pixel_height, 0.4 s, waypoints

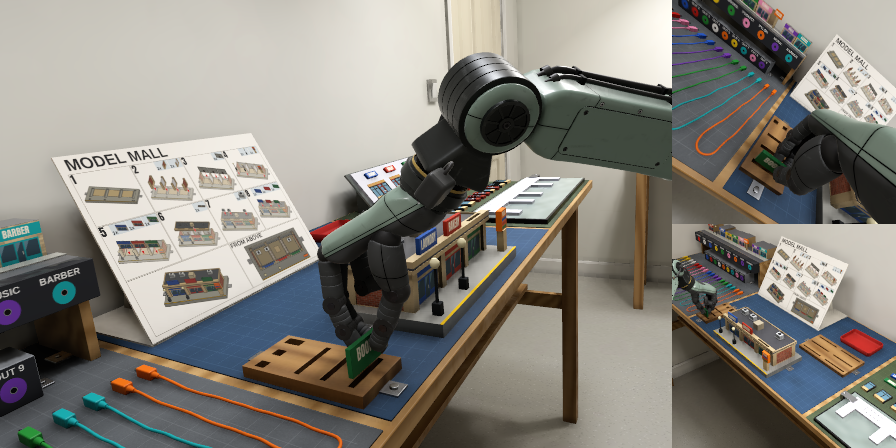R 11 229 494, -2 100 1, -84 -3 54, 1, tips 19 45 148, 31 66 150, 8 66 150, -13 50 69. Base. Camera 281, -2 21 98, 99 10 0

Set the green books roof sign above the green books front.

R383267111500500500499t501512497i499495498m499494497r500501499 B500500500
